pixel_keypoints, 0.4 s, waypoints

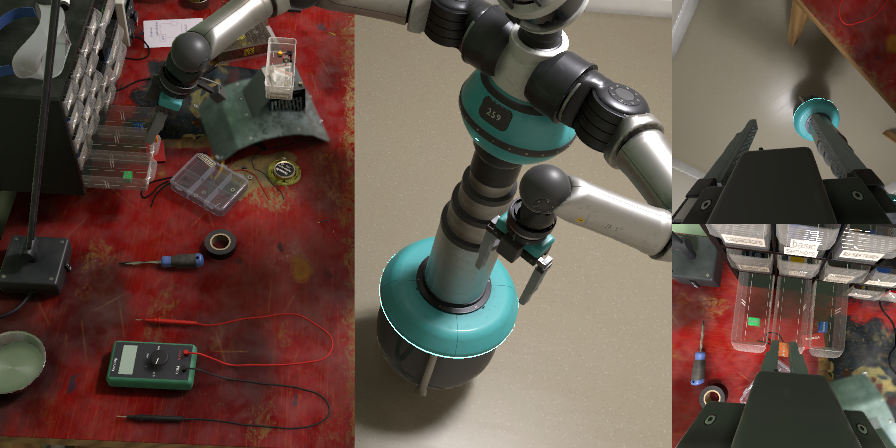R -363 -179 1525, -47 54 70, 0 -79 61, 14. L 272 90 1260, -8 61 79, -69 -60 39, 80. Camera 1274, 8 -61 -79

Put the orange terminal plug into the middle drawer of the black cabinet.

R320298503300363506301353500
